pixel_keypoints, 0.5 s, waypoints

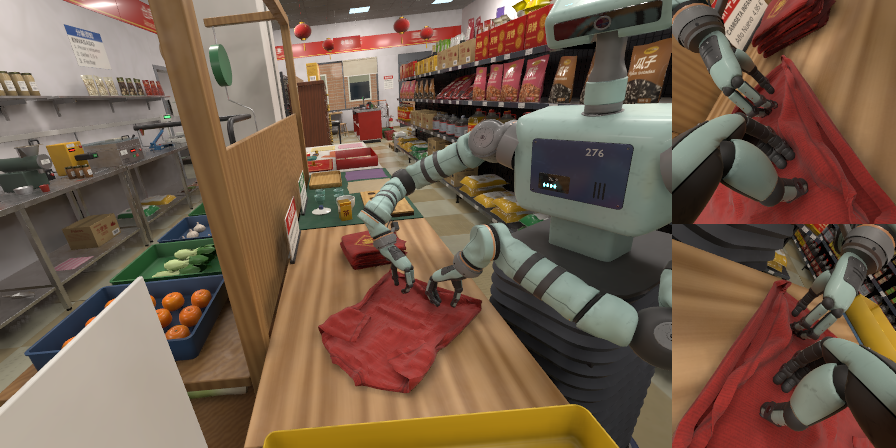R 178 167 866, 6 91 41, 54 31 -78, 22, tips 13 22 105, 18 56 105, 4 57 106. L 270 191 783, 14 93 34, 85 7 -53, 22, tips 13 -22 105, 18 -56 105, 4 -57 105. Base. Camera 1333, -10 -92 -37

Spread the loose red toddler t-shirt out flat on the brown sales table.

R572525527566577521574586529t499499500i500500500m500500500 L613541528t500500499i500500500m500500500 B500500500
